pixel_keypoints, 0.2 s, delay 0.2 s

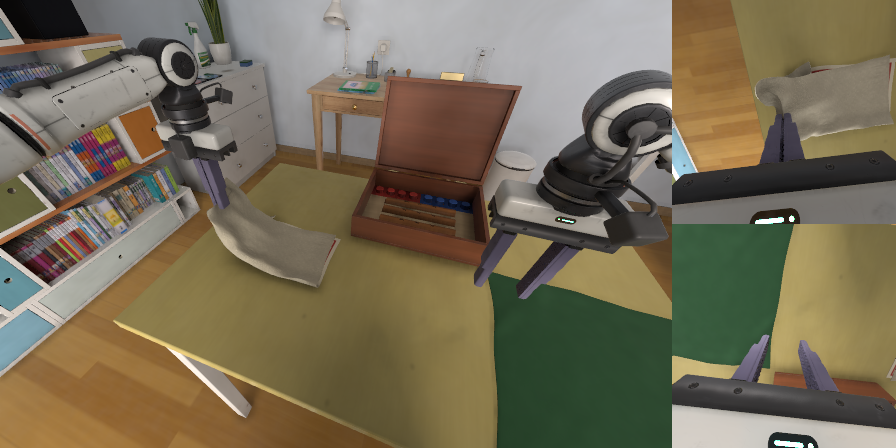R 263 92 400, -1 74 68, -94 -24 25, 52. L -252 -50 553, 0 74 67, 94 23 -25, 2. Base. Head 0 42. Camera 433, 0 -74 -67

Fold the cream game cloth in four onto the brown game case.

R706503501 L353392530376467528371464525 B500500500
